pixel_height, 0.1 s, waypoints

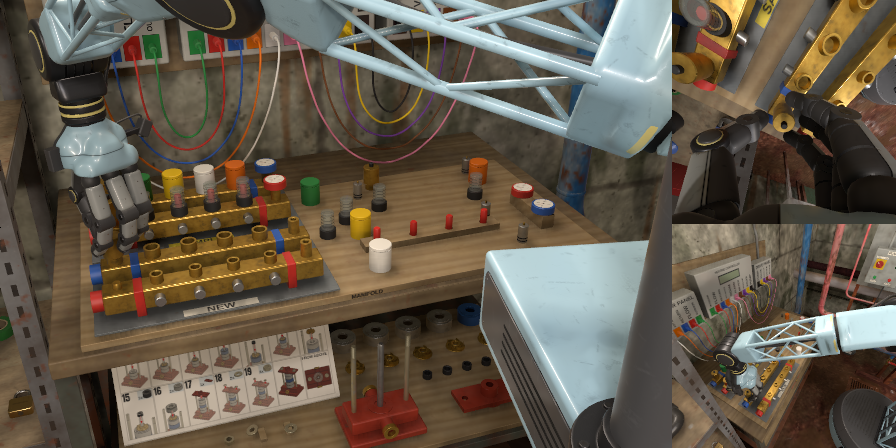R -344 517 935, 4 100 -3, 74 -5 -67, 41, tips 0 -33 176, 30 10 178, 0 31 178, -30 10 178. Camera 630, -1 48 88, 100 2 0

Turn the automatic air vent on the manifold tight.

R110231112500458500499t500500500i500500500m500500500r500501500
